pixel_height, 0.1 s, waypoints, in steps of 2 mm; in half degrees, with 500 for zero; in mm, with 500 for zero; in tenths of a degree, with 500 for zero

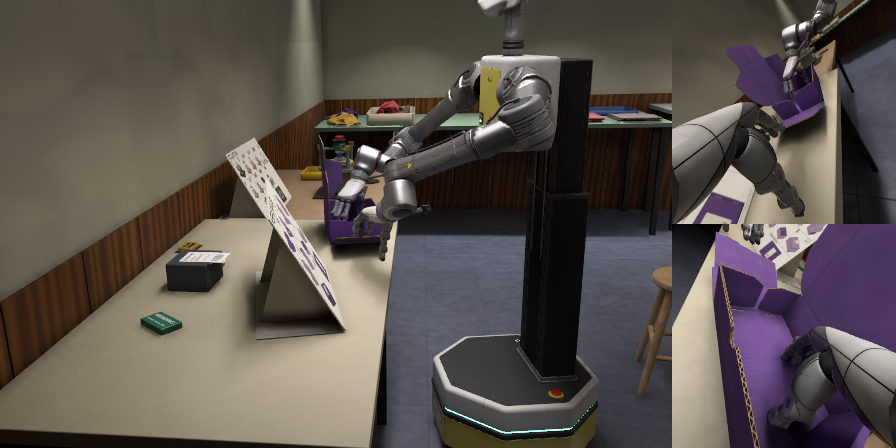R 36 587 2048, -1 100 0, -64 -1 -77, 76, tips 11 5 134, 25 97 135, 6 97 135, -11 97 131. L 89 535 1660, -13 95 28, 40 31 -86, 104, tips 9 10 133, 25 -111 135, 6 -110 136, -12 -109 133. Base. Camera 1385, -1 28 96, 100 3 0

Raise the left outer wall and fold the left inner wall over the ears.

R351226392500500498496t501508501i500501500m500507502r500500500 L373243424500499500496t501495500i500502500m501504499r501500499 B500500500
